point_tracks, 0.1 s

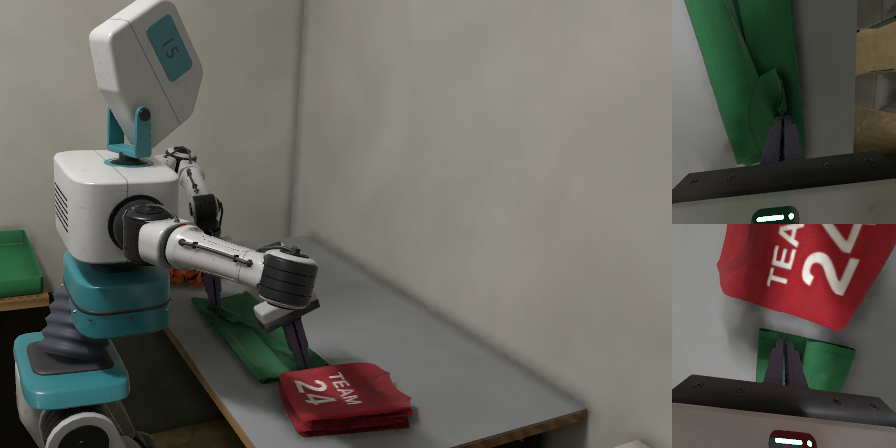R -73 300 1517, 22 88 42, -84 38 -37, 4. L -312 203 1774, 4 94 33, -87 19 -45, 3. Base. Camera 725, 8 -96 -27
0: (288.3, 314.2, 1.466)
1: (306.4, 356.8, 1.521)
2: (296.8, 361.9, 1.512)
10: (209.1, 258.7, 1.734)
11: (209.5, 303.1, 1.768)
12: (218.1, 300.9, 1.779)
base: (0.000, 0.000, 0.000)

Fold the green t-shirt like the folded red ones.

0: (288.0, 314.0, 1.465)
1: (305.3, 357.0, 1.520)
2: (295.2, 362.1, 1.510)
10: (209.0, 259.1, 1.734)
11: (210.0, 303.3, 1.769)
12: (217.4, 301.4, 1.778)
